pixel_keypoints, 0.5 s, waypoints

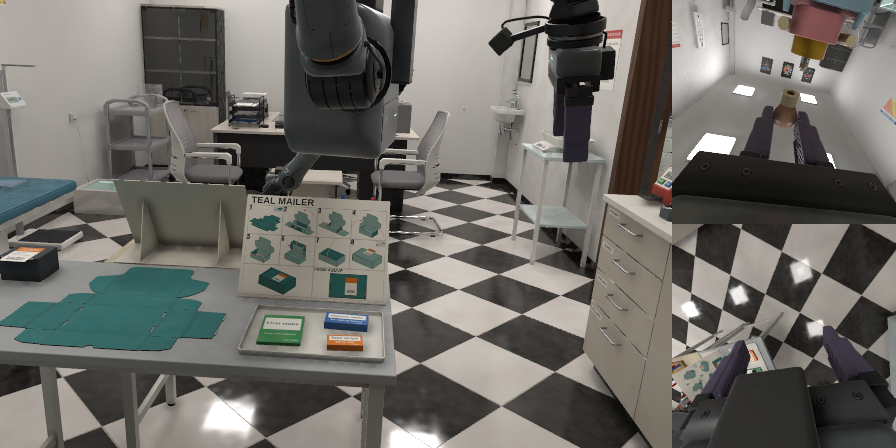R 310 -113 775, 13 89 43, -21 45 -87, 94. L -184 -185 2091, 6 -38 92, -100 -3 6, 28. Base. Camera 681, 4 -96 -28

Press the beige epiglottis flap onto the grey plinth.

R735234500 L442445504444427503450428504 B500500500
